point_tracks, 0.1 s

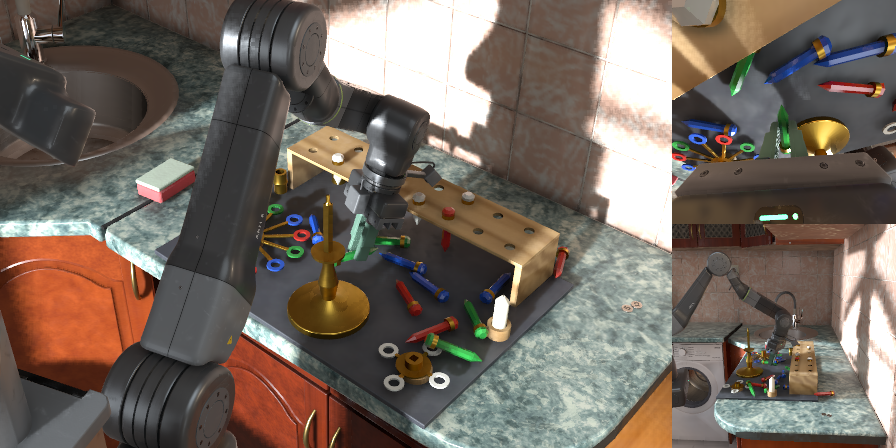R 37 42 1509, -27 85 46, 45 53 -71, 13. Base. Camera 996, 0 -80 -60
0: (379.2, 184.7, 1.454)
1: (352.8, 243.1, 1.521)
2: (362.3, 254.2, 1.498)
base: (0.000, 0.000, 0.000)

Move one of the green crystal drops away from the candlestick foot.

0: (383.5, 189.8, 1.446)
1: (358.4, 244.6, 1.520)
2: (359.5, 252.2, 1.504)
